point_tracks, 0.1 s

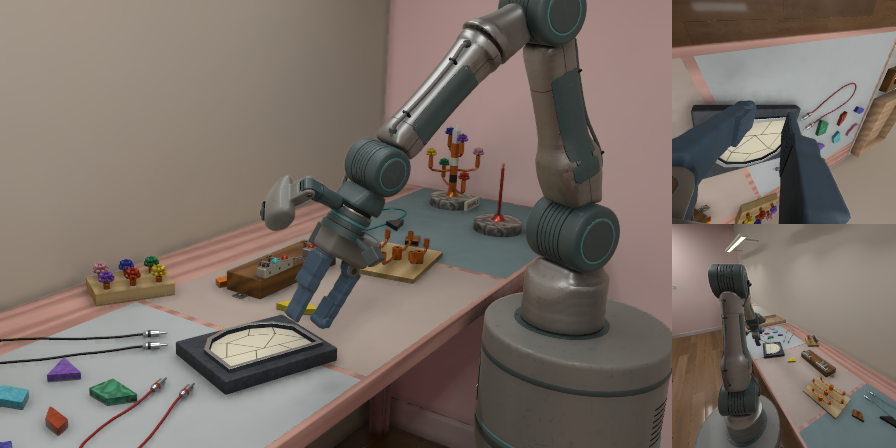R -58 132 1220, -48 88 4, -71 -37 -60, 36. Base. Camera 604, 3 -96 -29
0: (335.0, 241.2, 1.215)
1: (310.3, 316.7, 1.236)
2: (282.6, 305.5, 1.203)
base: (0.000, 0.000, 0.000)

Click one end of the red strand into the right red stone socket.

0: (312.3, 246.8, 1.206)
1: (285.2, 323.3, 1.220)
2: (255.2, 308.1, 1.194)
